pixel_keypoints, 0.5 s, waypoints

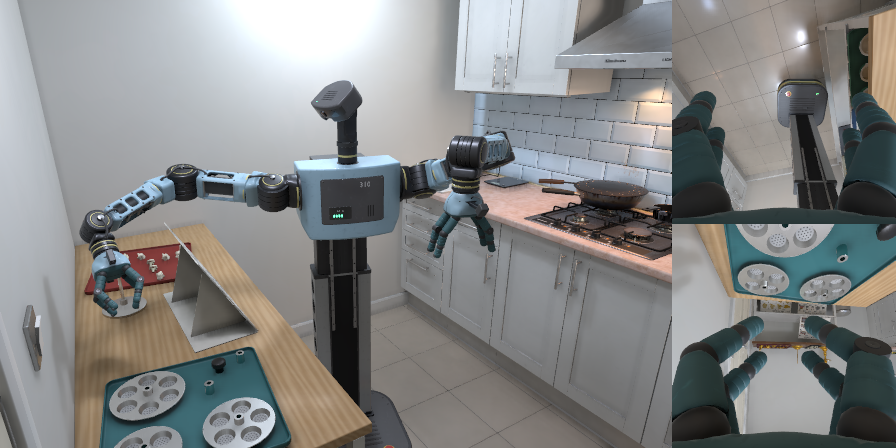R -499 188 1073, 47 82 -33, 79 -22 58, 34, tips 19 -25 131, 19 25 131, -19 25 131, -19 -25 131. L 290 52 1052, 3 94 33, -98 9 -18, 112, tips 19 66 131, 19 -66 131, -19 -66 131, -19 66 131. Base. Camera 760, -3 -94 -33

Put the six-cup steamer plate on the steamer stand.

R286655514293727516318710524t500499501i500500501m500500500r500500500 L627458499597536500649528500 B500500500
